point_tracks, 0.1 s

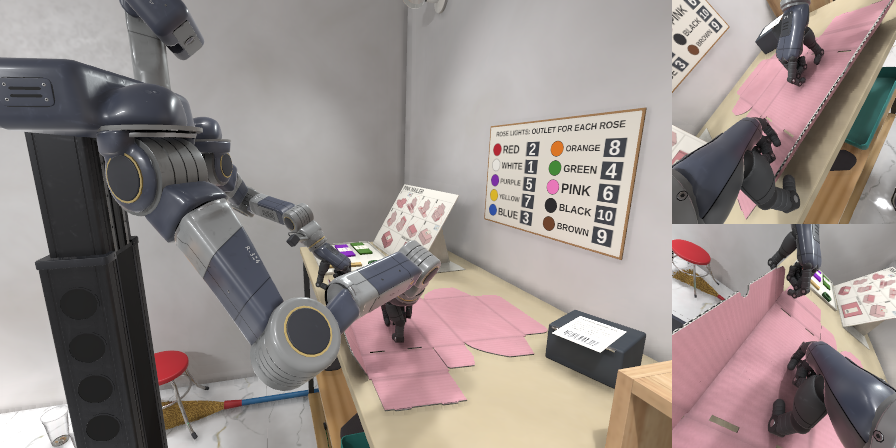R 129 255 783, 3 98 20, -12 -20 97, 30, tips 16 16 107, 16 78 107, 6 44 74, -10 40 66, -21 39 60. L 2 192 955, 2 98 21, -95 -4 29, 29, tips 16 -16 107, 16 -78 107, 6 -44 74, -10 -40 66, -21 -39 59. Base. Camera 414, -2 -98 -21
0: (390.8, 284.3, 0.758)
1: (393.8, 339.0, 0.758)
2: (387.9, 327.9, 0.807)
3: (0.016, 0.016, 0.107)
4: (0.016, 0.078, 0.107)
5: (0.006, 0.044, 0.074)
6: (-0.010, 0.040, 0.066)
7: (-0.021, 0.039, 0.060)
10: (334.6, 250.2, 0.929)
11: (327.2, 290.1, 0.962)
12: (344.0, 291.9, 0.948)
13: (0.016, -0.016, 0.107)
14: (0.016, -0.078, 0.107)
15: (0.006, -0.044, 0.074)
16: (-0.010, -0.040, 0.066)
17: (-0.021, -0.039, 0.059)
base: (0.000, 0.000, 0.000)

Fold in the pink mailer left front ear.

0: (391.0, 289.5, 0.761)
1: (393.7, 344.1, 0.760)
2: (387.7, 332.8, 0.809)
3: (0.017, 0.015, 0.108)
4: (0.016, 0.077, 0.109)
10: (345.7, 245.9, 0.935)
11: (338.4, 285.5, 0.970)
12: (354.6, 287.9, 0.950)
15: (0.006, -0.044, 0.073)
16: (-0.010, -0.041, 0.066)
